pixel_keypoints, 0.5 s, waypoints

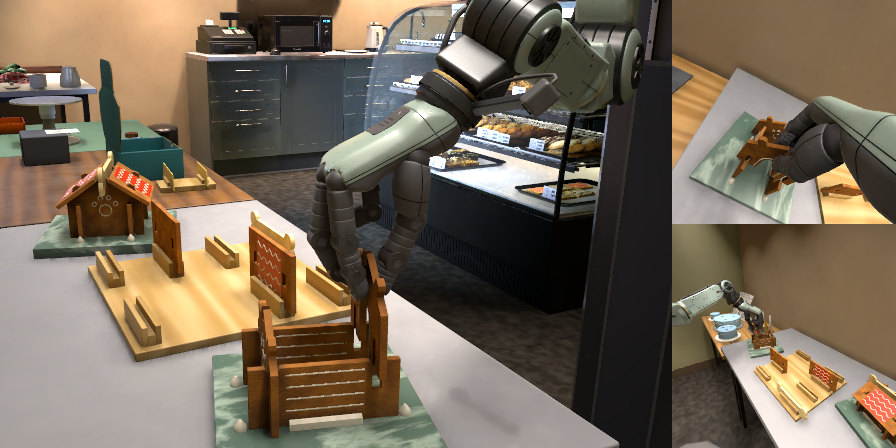R 29 48 637, -5 97 25, -98 0 -18, 2, tips 20 44 149, 31 65 151, 8 66 150, -14 51 67. Camera 371, 1 -96 -29

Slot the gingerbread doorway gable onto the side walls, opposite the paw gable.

R536450518538636516520637518t501510497i499495498m500496498r500499501
